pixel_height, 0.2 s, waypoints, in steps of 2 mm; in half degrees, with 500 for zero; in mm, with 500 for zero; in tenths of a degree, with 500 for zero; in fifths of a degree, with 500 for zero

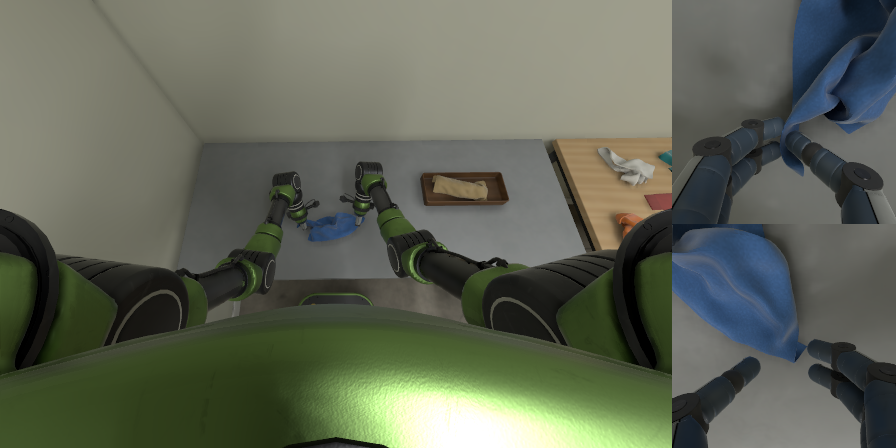R 97 935 400, 1 100 5, 22 -5 98, 40, tips 0 -29 145, 12 28 147, -12 28 147. L -140 950 380, 0 100 9, 36 8 -93, 0, tips 0 10 146, 12 -8 147, -12 -8 147. Base. Head 0 69. Camera 1802, 0 93 36, 100 0 0

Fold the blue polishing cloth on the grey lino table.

R356218414500484500499t500500500i500500500m500500500 L302220426500500500499t500489495i500509496m500509496 B500500500 E501500
